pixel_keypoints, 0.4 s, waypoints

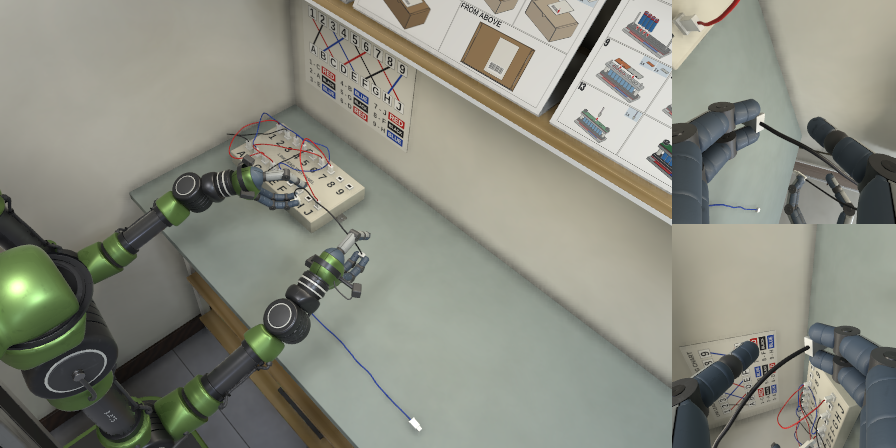R 54 51 1289, 61 -35 71, -17 82 55, 40, tips 0 -29 146, 12 28 147, -12 28 146. L -93 -75 1415, 92 16 35, 38 -55 -74, 38, tips 0 28 146, 12 -27 146, -12 -27 147. Base. Camera 1218, 0 -65 -76

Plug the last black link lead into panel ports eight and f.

R498553510549522490538547498t500500500i500500499m500499500 L433445495485432508477460501i500501501m500501500 B500499500
